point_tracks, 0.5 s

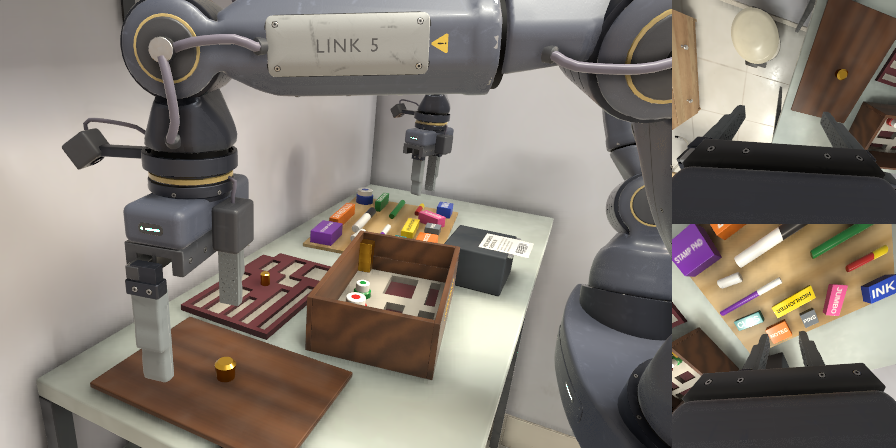R 181 -77 1059, -6 94 34, 66 -22 71, 42. L -117 85 437, -5 93 35, 26 -33 91, 110. Base. Camera 416, 5 -93 -35
0: (429.6, 127.7, 1.017)
1: (414.1, 188.3, 1.037)
2: (430.4, 183.3, 1.081)
10: (191.4, 187.5, 0.395)
11: (232.0, 288.4, 0.496)
12: (153.5, 366.3, 0.379)
base: (0.000, 0.000, 0.000)

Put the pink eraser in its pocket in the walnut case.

0: (439.6, 138.8, 1.116)
1: (424.1, 193.6, 1.139)
2: (441.4, 189.4, 1.178)
10: (191.7, 187.3, 0.395)
11: (232.1, 288.2, 0.497)
12: (153.7, 366.0, 0.379)
